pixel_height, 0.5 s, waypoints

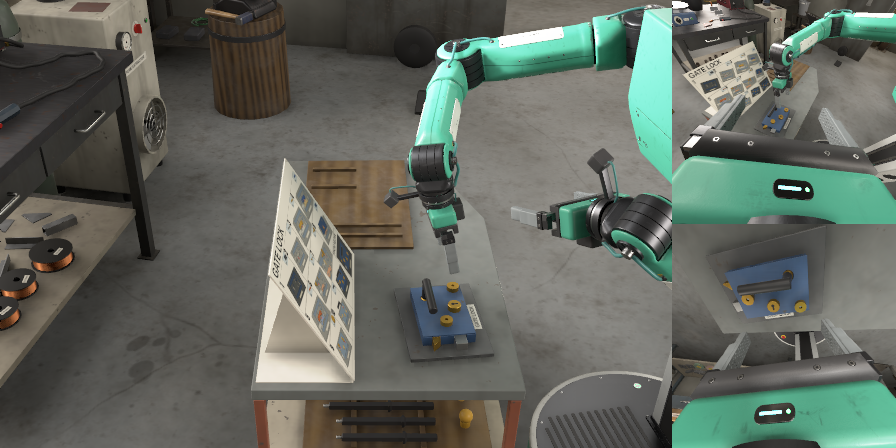R 215 992 1372, 21 98 -7, -8 9 99, 105. L 326 703 1093, -40 37 84, 91 4 41, 110. Base. Camera 1152, -1 56 83, 100 1 0

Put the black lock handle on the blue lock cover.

R473223207486502533500 L549205449500500500500 B500500500
